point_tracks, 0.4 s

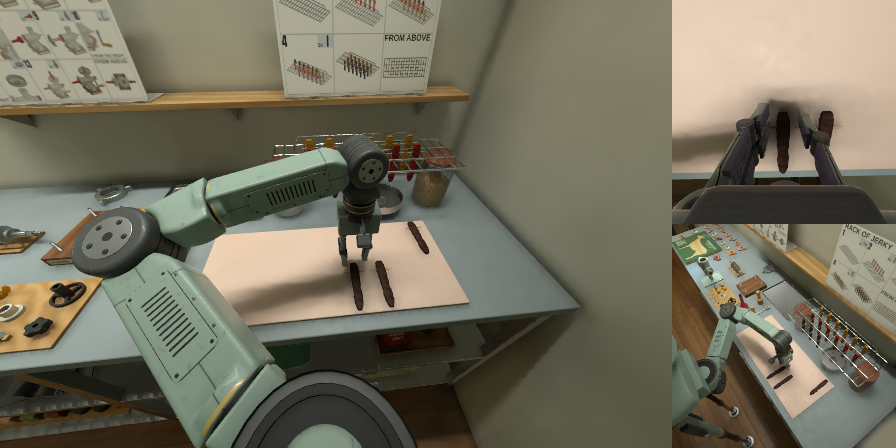R 45 73 544, 0 73 69, 100 -5 5, 38. Base. Head -6 43. Camera 476, 0 -73 -68
0: (356.8, 216.3, 0.462)
1: (341.7, 253.9, 0.543)
2: (365.2, 252.6, 0.546)
base: (0.000, 0.000, 0.000)
head: (-0.110, 0.751)

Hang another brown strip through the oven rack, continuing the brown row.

0: (355.9, 221.4, 0.472)
1: (341.2, 257.6, 0.552)
2: (364.3, 256.3, 0.555)
